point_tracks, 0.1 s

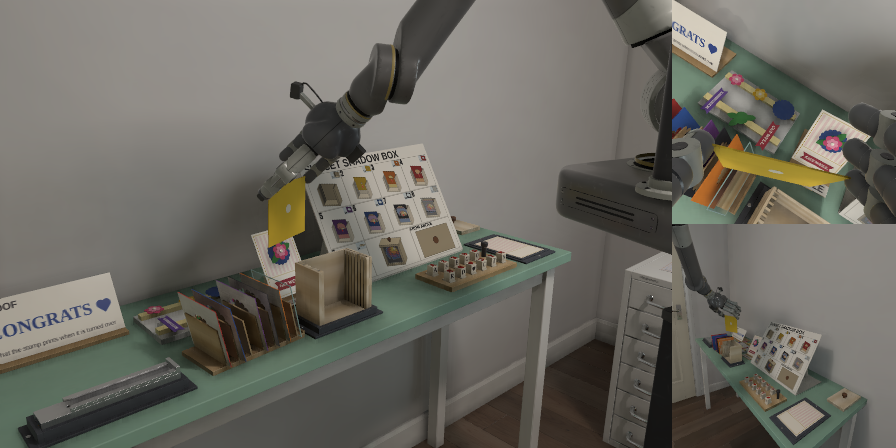R -91 -88 1132, -64 53 55, 36 -43 83, 104, tips 0 -69 176, 30 59 178, 0 59 178, -30 65 178. Camera 538, -1 -96 -29
0: (326.7, 134.2, 1.066)
1: (269.4, 187.5, 1.081)
2: (298.7, 162.8, 1.184)
3: (0.000, -0.069, 0.176)
4: (0.030, 0.059, 0.178)
5: (0.000, 0.059, 0.178)
6: (-0.030, 0.065, 0.178)

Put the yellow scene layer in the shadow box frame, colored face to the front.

0: (332.1, 130.3, 1.073)
1: (280.7, 181.5, 1.114)
2: (316.2, 162.1, 1.194)
3: (0.000, -0.063, 0.177)
4: (0.030, 0.058, 0.178)
6: (-0.030, 0.058, 0.178)
